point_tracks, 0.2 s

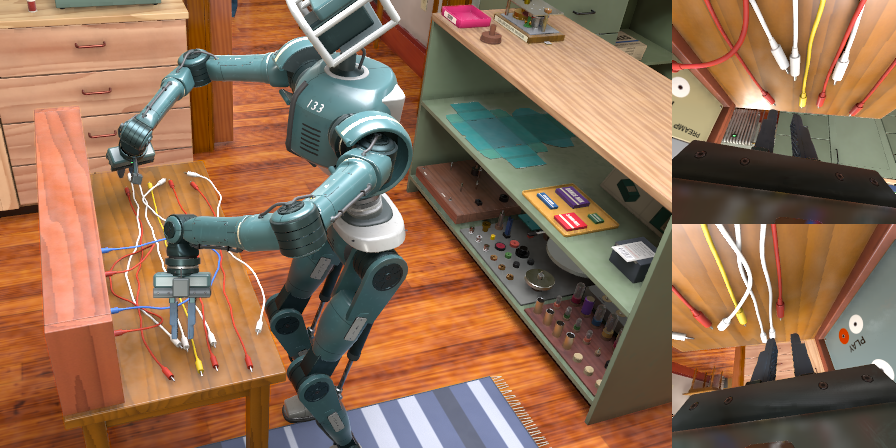R -561 -140 1907, -37 37 85, -84 27 -48, 20. L -309 219 1437, -1 100 2, 99 0 12, 20. Base. Camera 1979, 7 -81 -58
0: (131.0, 150.1, 1.805)
1: (132.7, 168.9, 1.917)
2: (118.0, 172.4, 1.898)
10: (181.9, 272.3, 1.435)
11: (191.9, 331.6, 1.440)
12: (171.6, 331.8, 1.435)
base: (0.000, 0.000, 0.000)

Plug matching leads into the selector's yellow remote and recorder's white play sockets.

0: (127.9, 143.2, 1.836)
1: (135.1, 161.7, 1.951)
2: (120.0, 163.8, 1.937)
10: (184.6, 277.8, 1.426)
11: (201.6, 335.5, 1.435)
12: (181.3, 338.7, 1.425)
